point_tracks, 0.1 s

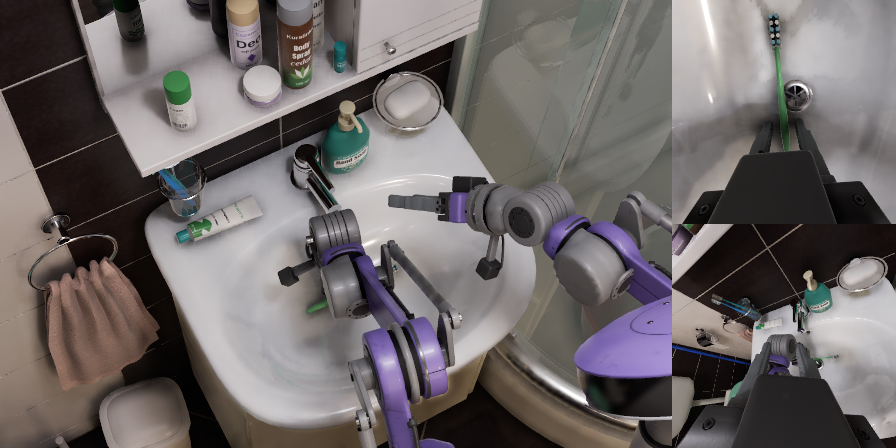R 104 -33 1603, -65 -8 76, 76 -2 65, 36. L -6 128 1937, -2 47 88, 48 78 -40, 32. Camera 2480, 2 -47 -88
0: (469.5, 206.2, 1.512)
1: (393.2, 200.4, 1.584)
2: (421.6, 200.1, 1.621)
10: (332.7, 266.7, 1.831)
11: (338.7, 309.2, 1.926)
12: (324.2, 284.9, 1.947)

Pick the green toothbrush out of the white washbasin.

0: (469.4, 206.1, 1.512)
1: (393.2, 200.3, 1.585)
2: (421.5, 200.0, 1.621)
10: (332.6, 267.0, 1.832)
11: (334.3, 302.0, 1.933)
12: (328.6, 292.6, 1.942)
